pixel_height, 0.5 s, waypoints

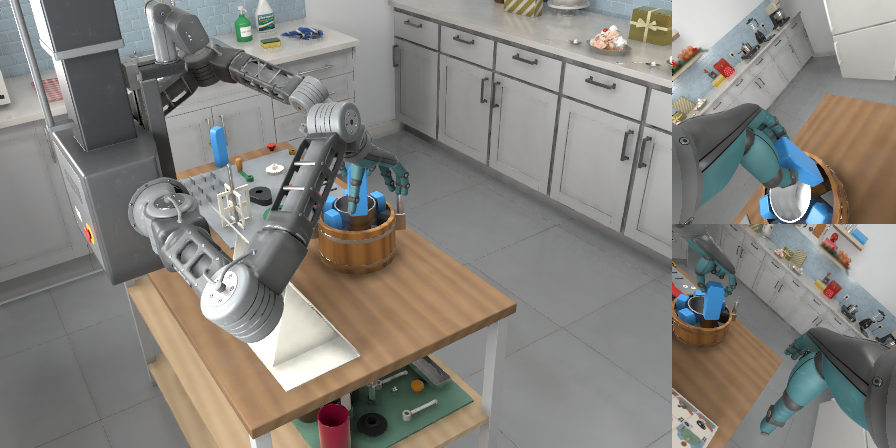R 38 641 1174, 0 100 0, 74 0 67, 96, tips 15 -12 123, 21 106 124, 4 106 125, -13 107 122. L 10 741 1500, 0 100 0, -100 0 -9, 42, tips 15 -18 124, 23 -74 125, 6 -74 125, -10 -42 56. Base. Camera 1035, -3 51 86, 100 6 0

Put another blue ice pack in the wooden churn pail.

R373196394 L357204195501499500486t501479495i499511498m500511497r500500500 B500500500
